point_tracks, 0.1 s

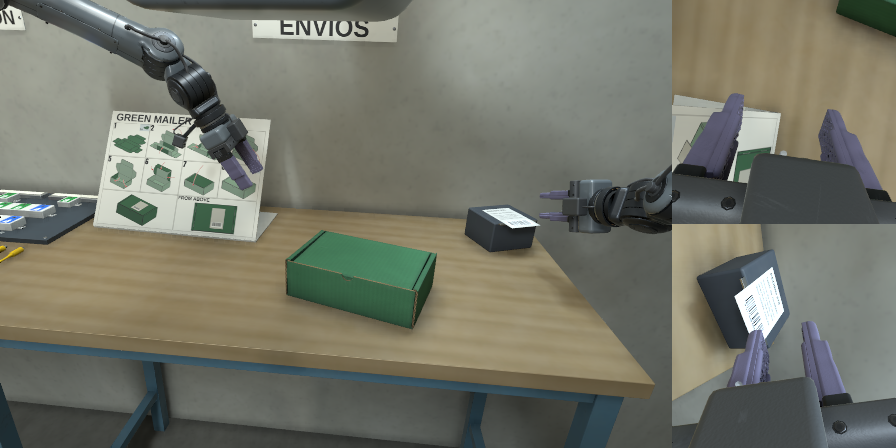R 436 -37 871, -29 -5 95, -1 -100 -6, 30. L -186 -106 920, 46 77 44, -16 56 -82, 64. Base. Camera 435, 3 -92 -38
0: (600.3, 205.6, 0.757)
1: (548.0, 216.9, 0.873)
2: (548.4, 192.5, 0.870)
10: (216.3, 125.4, 0.868)
11: (242.4, 183.1, 0.886)
12: (254.9, 165.1, 0.955)
base: (0.000, 0.000, 0.000)

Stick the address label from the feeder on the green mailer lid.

0: (608.5, 213.3, 0.756)
1: (555.7, 218.4, 0.874)
2: (556.7, 194.2, 0.866)
10: (216.2, 125.4, 0.868)
11: (242.4, 183.1, 0.886)
12: (254.9, 165.0, 0.955)
